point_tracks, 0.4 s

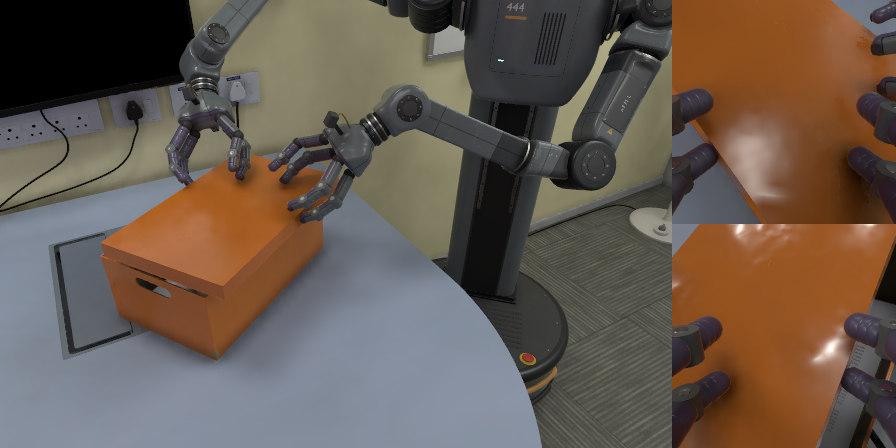R -251 -101 1042, 15 94 -30, -98 19 10, 84, tips 22 -52 176, 22 51 176, -22 52 176, -22 -52 176. L -85 -65 989, -81 58 12, -37 -65 66, 99, tips 22 60 176, 22 -59 176, -22 -59 176, -22 60 176. Camera 716, 0 -83 -56
0: (205.5, 120.1, 1.078)
1: (234.9, 167.4, 1.036)
2: (185.8, 177.9, 1.047)
3: (0.022, -0.052, 0.176)
4: (0.022, 0.051, 0.176)
5: (-0.022, 0.052, 0.176)
6: (-0.022, -0.052, 0.176)
10: (341.4, 151.6, 0.975)
11: (281.1, 170.4, 1.028)
12: (300.8, 208.6, 0.950)
13: (0.022, 0.060, 0.176)
14: (0.022, -0.059, 0.176)
15: (-0.022, -0.059, 0.176)
16: (-0.022, 0.060, 0.176)

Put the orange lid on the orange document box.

0: (199.0, 117.0, 1.102)
1: (226.7, 163.2, 1.060)
2: (179.0, 173.4, 1.073)
5: (-0.022, 0.037, 0.175)
6: (-0.022, -0.052, 0.175)
10: (326.0, 148.0, 0.997)
11: (268.3, 164.6, 1.054)
12: (283.5, 202.2, 0.975)
15: (-0.022, -0.046, 0.176)
